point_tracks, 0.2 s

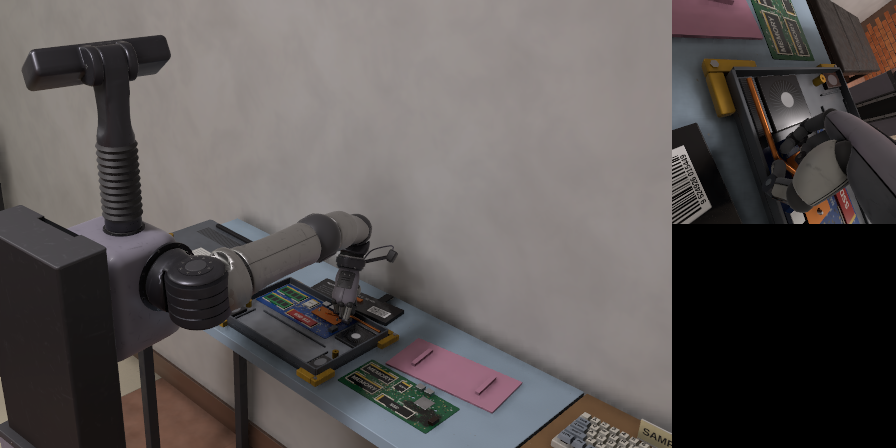R 31 211 1842, 4 81 58, -32 56 -76, 4, tips 14 28 89, 15 52 91, 6 37 55, -8 35 48. Base. Camera 991, 3 -90 -43
0: (347.5, 276.3, 1.772)
1: (350.7, 314.6, 1.851)
2: (347.4, 321.6, 1.833)
3: (0.014, 0.028, 0.089)
4: (0.015, 0.052, 0.091)
5: (0.006, 0.037, 0.055)
6: (-0.008, 0.035, 0.048)
base: (0.000, 0.000, 0.000)

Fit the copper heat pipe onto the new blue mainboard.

0: (347.8, 276.6, 1.773)
1: (351.5, 313.9, 1.854)
2: (347.1, 323.0, 1.831)
3: (0.015, 0.022, 0.091)
4: (0.015, 0.053, 0.091)
5: (0.006, 0.037, 0.061)
6: (-0.008, 0.034, 0.053)
